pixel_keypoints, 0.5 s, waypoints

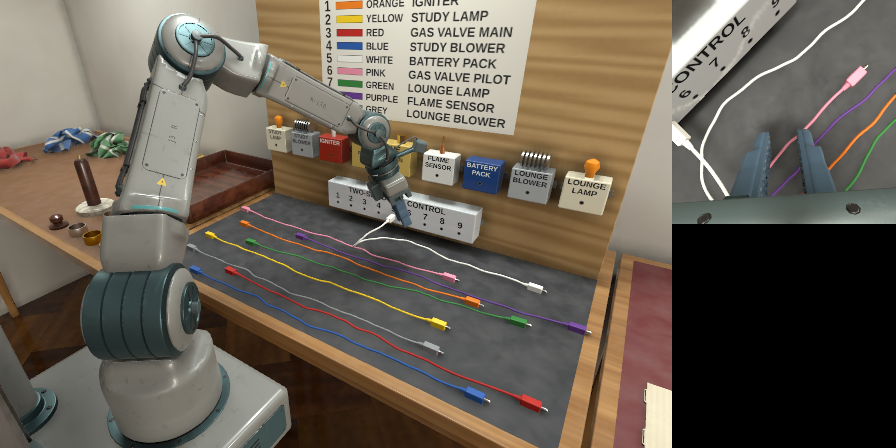R 152 -14 920, 39 78 49, 24 43 -87, 22. Base. Camera 528, -3 -89 -46

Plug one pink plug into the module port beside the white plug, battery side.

R585450478604519453601532453 B500500500
